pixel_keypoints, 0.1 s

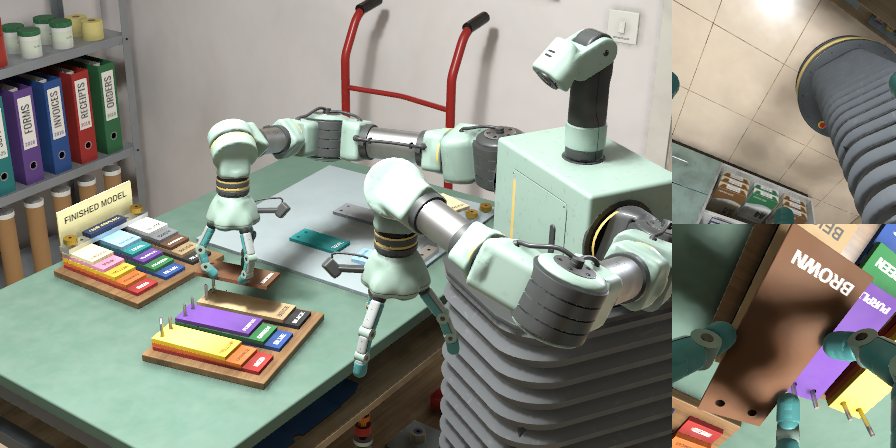R -187 84 1917, -2 94 35, -40 31 -86, 62, tips 0 -44 147, 30 21 145, -29 21 146. L 84 168 1490, 1 90 43, -38 -39 84, 142, tips 0 82 147, 71 -41 147, -71 -41 147. Base. Camera 1840, -1 -90 -43

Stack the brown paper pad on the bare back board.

R397477501406559498389579505t500506499i501497500m500497500 L558562501 B500500500
